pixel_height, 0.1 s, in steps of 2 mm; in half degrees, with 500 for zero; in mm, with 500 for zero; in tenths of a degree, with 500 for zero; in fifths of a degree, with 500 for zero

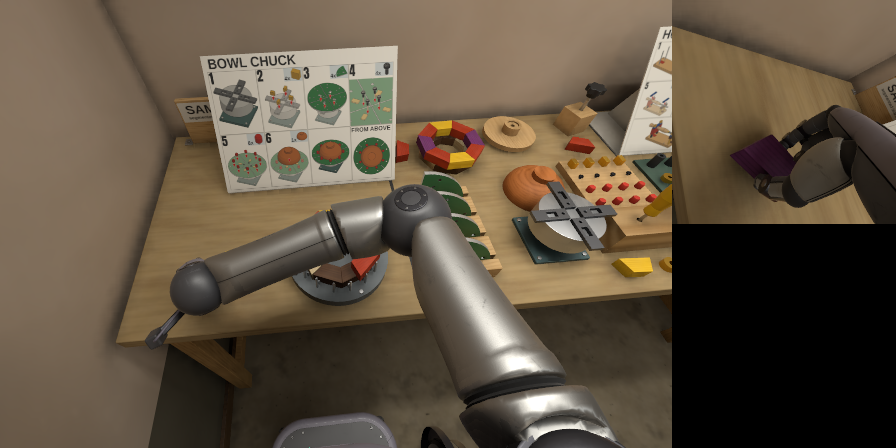R -252 569 243, 0 100 0, -63 0 78, 16, tips 13 18 104, 13 57 105, 6 36 60, -8 34 53. Base. Head -6 54. Camera 1451, 0 81 58, 100 0 0

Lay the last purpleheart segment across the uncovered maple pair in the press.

R215281457500488500485t501517496i502485496m500500498r500500499 E500500
